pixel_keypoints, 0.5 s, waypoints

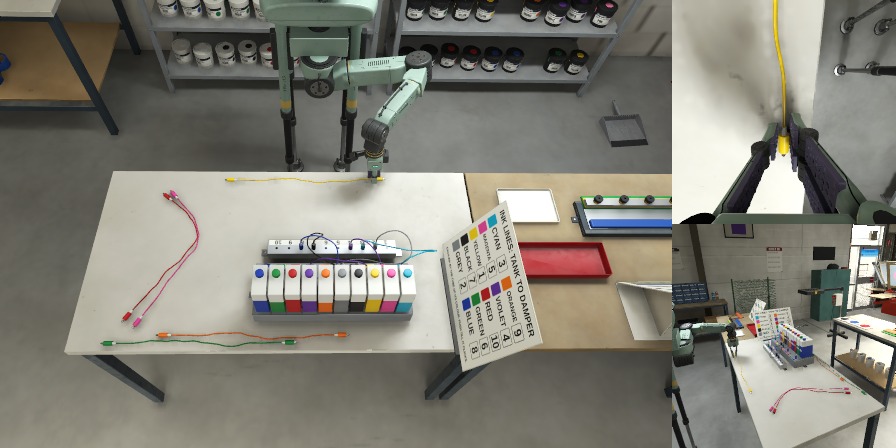R 138 -169 1747, 6 50 86, -1 -86 51, 13. Base. Camera 1434, 3 -51 -86

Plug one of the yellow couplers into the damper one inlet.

R537398500537432502537425498 B500500500
